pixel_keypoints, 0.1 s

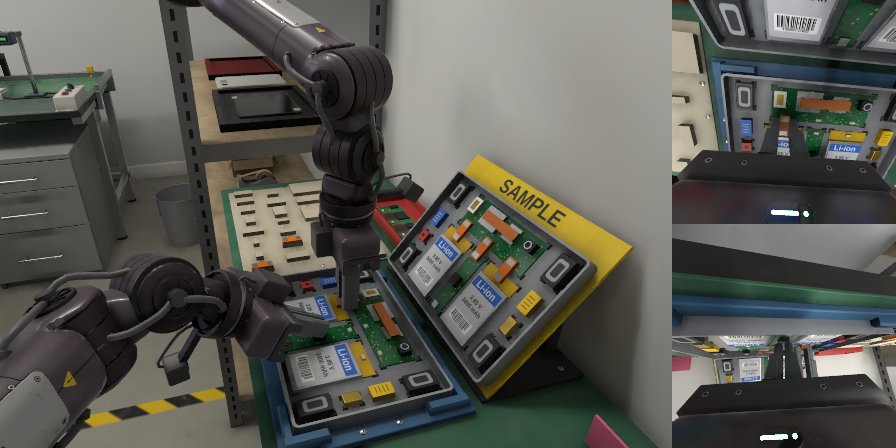R -25 125 561, 67 30 68, -55 -40 73, 2. L 15 98 621, 0 88 47, 28 45 -85, 13. Base. Camera 399, 0 -88 -47

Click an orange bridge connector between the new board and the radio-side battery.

R401635508483673504473655510 L512495505513617514509604496 B500500500
